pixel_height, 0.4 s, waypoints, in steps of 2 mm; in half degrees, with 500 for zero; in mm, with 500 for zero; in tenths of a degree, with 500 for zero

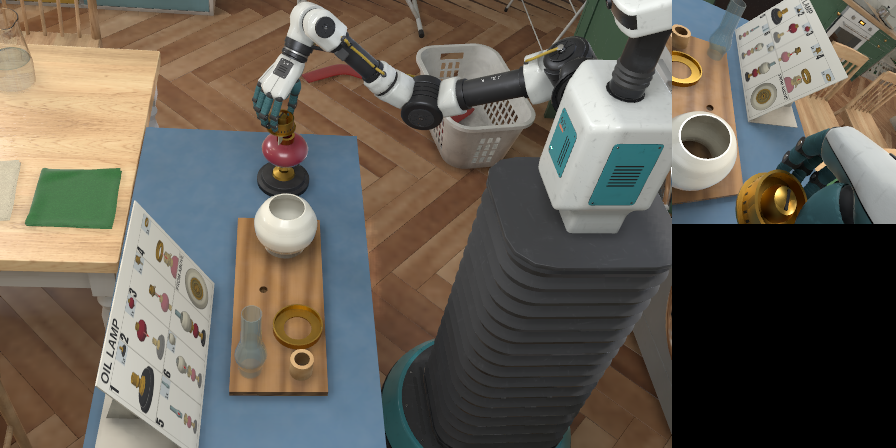R -21 1077 1321, 0 100 0, -56 0 -83, 50, tips 15 16 124, 22 81 126, 4 81 125, -12 74 122, -27 76 109. Base. Camera 2121, 7 73 68, 100 -9 0

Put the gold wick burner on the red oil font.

R281117522500499499485t502526494i499483498m500490498r500500500l500500500 B498494480
